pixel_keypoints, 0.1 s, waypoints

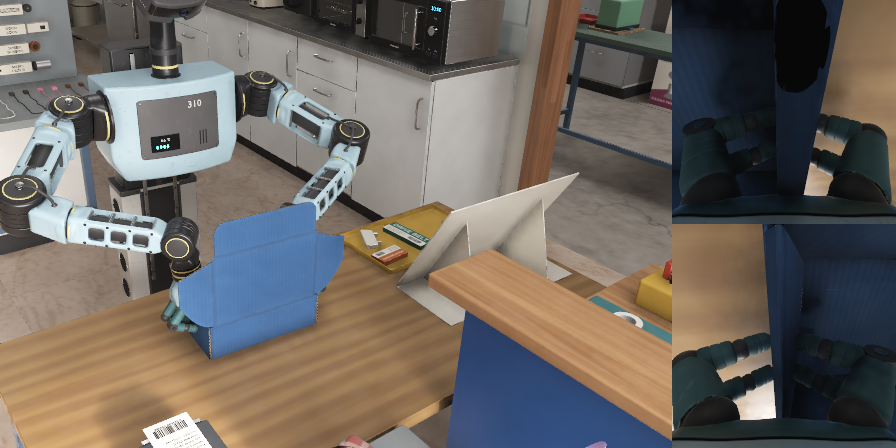R -287 219 1454, 7 86 51, 83 -33 45, 17, tips 19 -18 107, 19 16 106, -19 16 106, -19 -17 106. L -91 188 1582, -2 89 45, 83 -23 50, 7, tips 19 13 109, 19 -11 109, -19 -11 108, -19 13 108. Base. Camera 890, 3 -89 -45

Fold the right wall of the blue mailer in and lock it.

R355590505357664504365659499t500501499i500496498m500496498r500504499 L460555500464621500455624502t500499499i500500500m500501499r500499500 B500500500
